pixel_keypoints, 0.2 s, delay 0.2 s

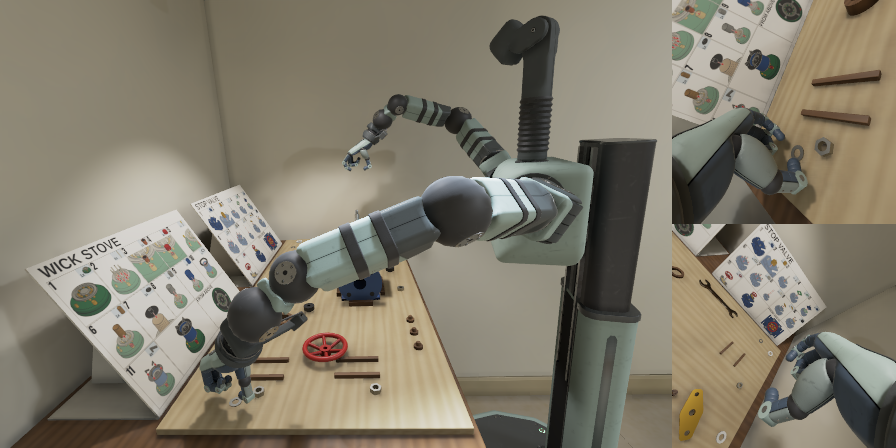R 79 -193 1231, 6 97 25, -99 4 11, 28, tips 13 12 91, 13 67 91, 5 37 62, -8 34 56. L -167 279 546, 7 97 24, 83 7 -55, 18, tips 14 -18 91, 14 -60 92, 5 -36 62, -8 -34 55. Base. Camera 417, -6 -97 -24

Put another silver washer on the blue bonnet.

R519370500528420499512421500t500500500i500500500m500500500r500500500 L388668506405771508392759503t500500500m500500500r500500500 B500500500
